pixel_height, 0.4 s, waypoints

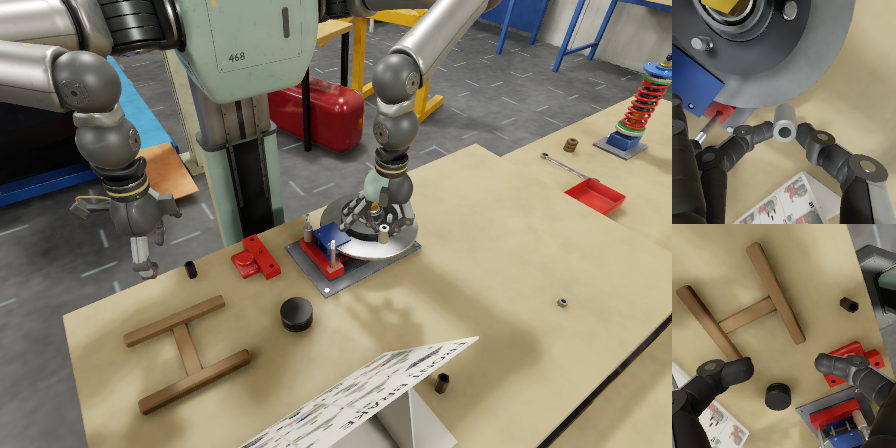R -310 515 478, -1 100 0, -15 0 99, 47, tips 0 -33 129, 23 103 129, 0 32 130, -23 102 129. L 107 556 604, 1 100 1, 95 -1 -31, 15, tips 0 18 144, 23 -89 140, 0 -15 146, -23 -83 143. Base. Camera 707, 1 67 74, 100 -1 0

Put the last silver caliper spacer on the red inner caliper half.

R156256192500500500501t500500500i500500500m500500500r500501499 L330222170501512500486t500488496i500500500m500517492r500494496 B500500500
